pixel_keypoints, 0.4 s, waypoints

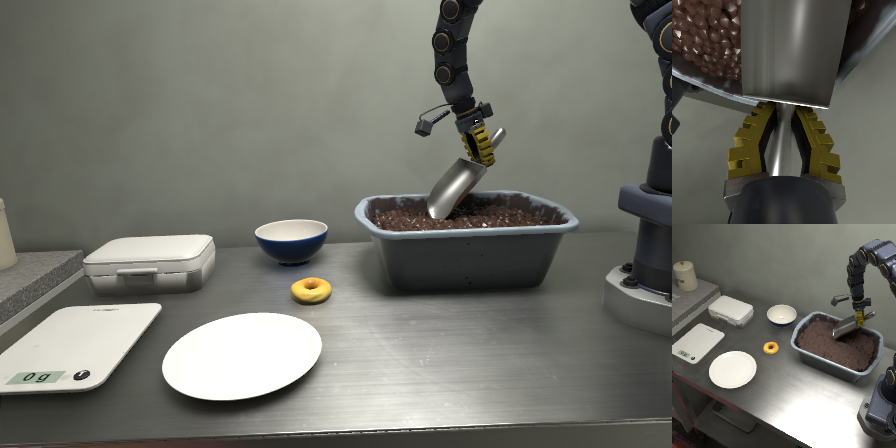R 282 -127 863, 40 90 20, -17 -14 98, 10. Camera 330, -4 -96 -28

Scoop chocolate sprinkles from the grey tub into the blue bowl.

R612334501637421506631421496
